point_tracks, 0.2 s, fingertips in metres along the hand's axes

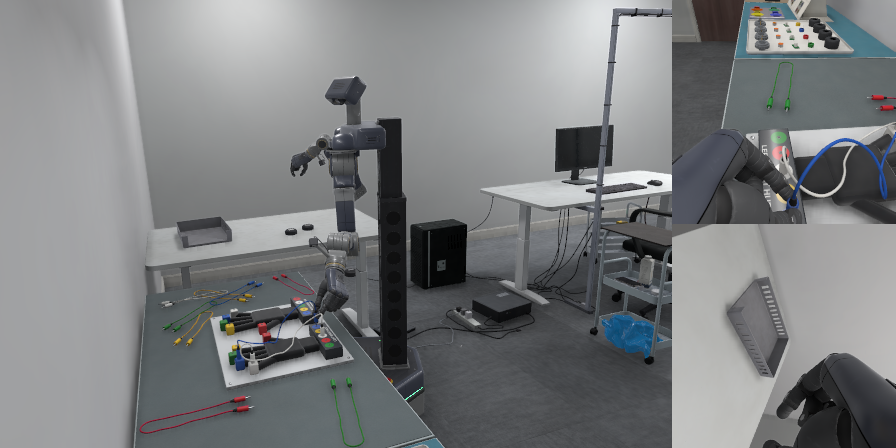R -198 -257 2526, -16 59 79, -96 11 -27, 11, tips 15 28 124, 15 65 125, 6 44 74, -10 40 66, -21 39 59. L -54 259 1426, -52 85 -5, -49 -25 84, 0, tips 14 -36 125, 16 -58 126, 7 -45 64, -10 -43 57, -22 -42 52. Base. Camera 1451, -4 -97 -25
0: (299.2, 157.3, 2.432)
1: (299.8, 173.2, 2.531)
2: (293.9, 173.7, 2.522)
3 thumb: (0.015, 0.028, 0.124)
4 index: (0.015, 0.065, 0.125)
5 middle: (0.006, 0.044, 0.074)
6 ring: (-0.010, 0.040, 0.066)
7 little: (-0.021, 0.039, 0.059)
10: (337.9, 276.3, 1.432)
11: (315.0, 310.2, 1.434)
12: (318.2, 312.9, 1.417)
13 thumb: (0.014, -0.036, 0.125)
14 index: (0.016, -0.058, 0.126)
15 middle: (0.007, -0.045, 0.064)
16 ring: (-0.010, -0.043, 0.057)
17 little: (-0.022, -0.042, 0.052)
base: (0.000, 0.000, 0.000)

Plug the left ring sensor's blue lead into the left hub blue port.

0: (299.2, 157.3, 2.431)
1: (299.8, 173.2, 2.531)
2: (293.9, 173.7, 2.522)
10: (337.9, 276.7, 1.433)
11: (315.0, 310.5, 1.435)
12: (318.2, 313.2, 1.418)
13 thumb: (0.016, -0.046, 0.122)
14 index: (0.018, -0.047, 0.123)
17 little: (-0.021, -0.041, 0.051)
